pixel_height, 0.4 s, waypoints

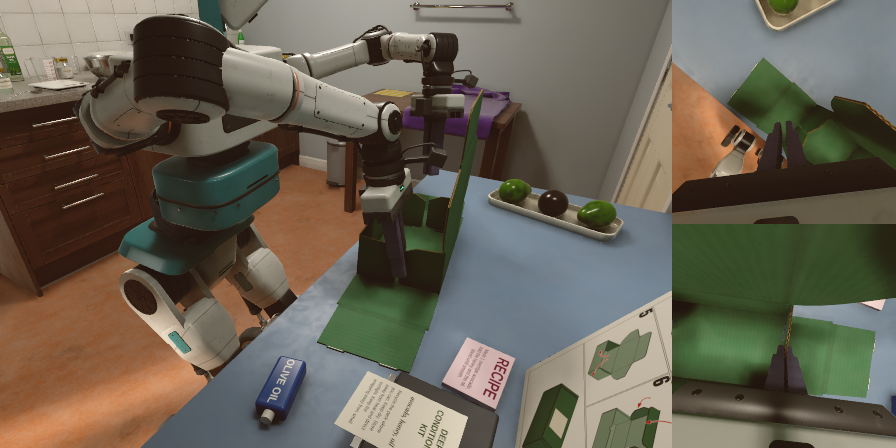R 118 400 570, 21 97 -9, -40 0 -92, 2. L 225 321 858, 1 98 -18, 44 -17 -88, 9. Base. Camera 438, 0 48 88, 100 -1 0

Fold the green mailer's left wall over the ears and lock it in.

R399268037502500500498 L436172080486566494501 B500500500
